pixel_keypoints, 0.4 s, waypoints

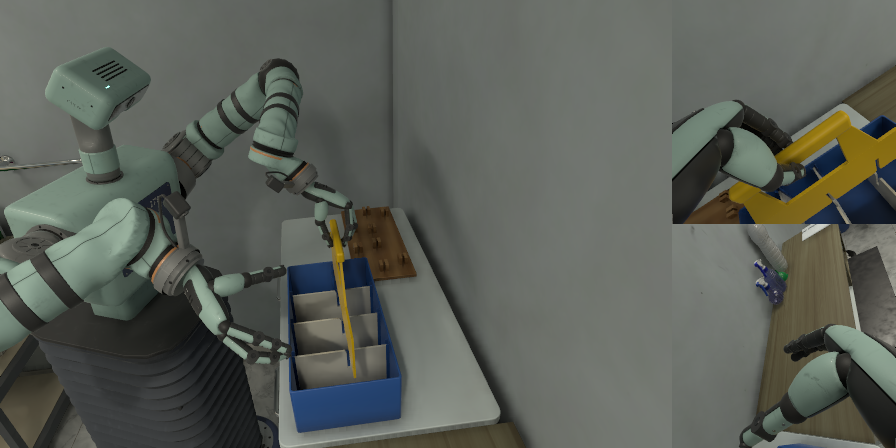R -66 102 524, 95 6 31, 11 86 -50, 81, tips 13 -10 103, 18 89 104, 3 90 105. L 3 31 807, 9 97 23, -99 11 -5, 9, tips 12 -27 104, 17 -49 105, 3 -49 105. Base. Camera 715, -7 -86 -51

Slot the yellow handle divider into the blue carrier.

R338624501442567501446687501t500500500i500500500m500500500 L497466521497559526507556525t501487496i499508497m501506498 B500500500
